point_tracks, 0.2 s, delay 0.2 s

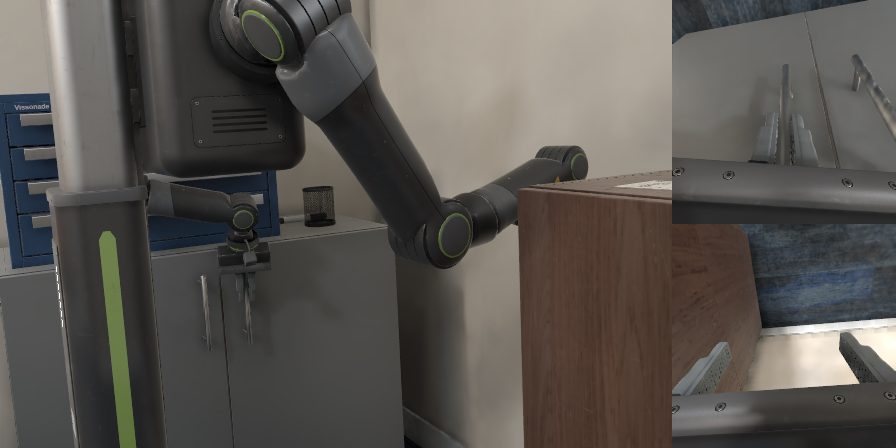R 368 116 1192, 8 99 15, -42 -10 90, 110. L -199 159 1652, -1 88 47, -98 8 -17, 12. Camera 989, -6 -99 -14
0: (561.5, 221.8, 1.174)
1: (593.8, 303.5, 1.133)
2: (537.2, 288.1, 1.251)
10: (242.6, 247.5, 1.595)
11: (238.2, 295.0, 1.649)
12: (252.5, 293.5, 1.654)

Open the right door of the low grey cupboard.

0: (561.2, 221.7, 1.175)
1: (593.5, 303.4, 1.134)
2: (536.9, 288.1, 1.251)
10: (247.1, 248.6, 1.579)
11: (244.5, 296.4, 1.633)
12: (253.6, 295.4, 1.637)
